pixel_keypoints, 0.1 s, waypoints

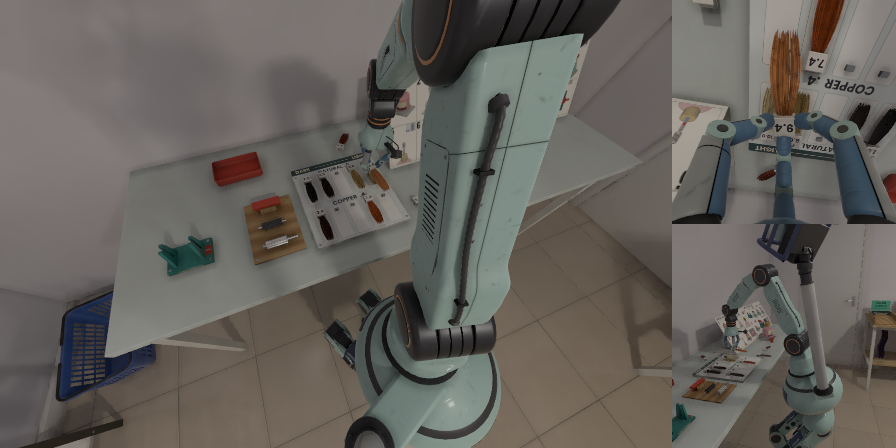R 108 -186 695, 1 48 88, -100 0 1, 20, tips 0 -20 146, 18 11 146, -12 7 143. Base. Camera 598, 0 -52 -86

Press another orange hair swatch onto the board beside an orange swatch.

R553394521551442505543441509t500519490i480482486m514492491 B500500500
